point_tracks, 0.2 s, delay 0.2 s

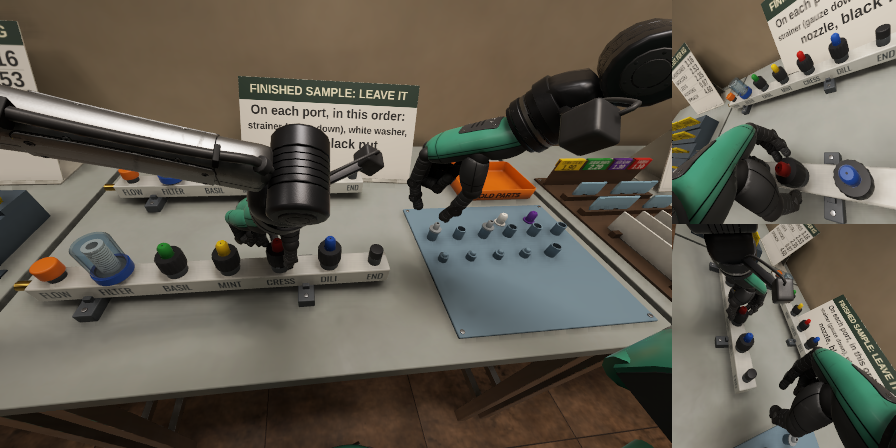R 137 -24 371, -5 72 69, -80 -44 40, 13, tips 15 27 124, 15 66 125, 6 44 74, -10 40 66, -22 39 60. L -90 40 408, -4 72 69, 62 56 -55, 45, tips 15 -16 124, 24 -76 125, 6 -77 125, -10 -41 61, -22 -40 55. Base. Head -19 36. Camera 407, 5 -72 -69
0: (464.6, 123.1, 0.288)
1: (442.4, 211.2, 0.364)
2: (420.4, 201.6, 0.377)
3: (0.015, 0.027, 0.124)
4: (0.015, 0.066, 0.125)
5: (0.006, 0.044, 0.074)
6: (-0.010, 0.040, 0.066)
7: (-0.022, 0.039, 0.060)
10: (266.4, 185.0, 0.325)
11: (288.2, 261.5, 0.390)
12: (267.3, 236.1, 0.426)
13: (0.015, -0.016, 0.124)
14: (0.024, -0.076, 0.125)
15: (0.006, -0.077, 0.125)
16: (-0.010, -0.041, 0.061)
17: (-0.022, -0.040, 0.055)
base: (0.000, 0.000, 0.000)
head: (-0.330, 0.620)

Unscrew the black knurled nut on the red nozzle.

0: (464.4, 122.9, 0.288)
1: (442.2, 211.0, 0.364)
2: (420.4, 201.5, 0.377)
7: (-0.021, 0.039, 0.060)
10: (266.7, 186.3, 0.324)
11: (270.7, 265.8, 0.384)
12: (284.3, 235.0, 0.430)
13: (0.015, -0.017, 0.124)
15: (0.007, -0.076, 0.125)
16: (-0.010, -0.039, 0.065)
17: (-0.021, -0.039, 0.059)
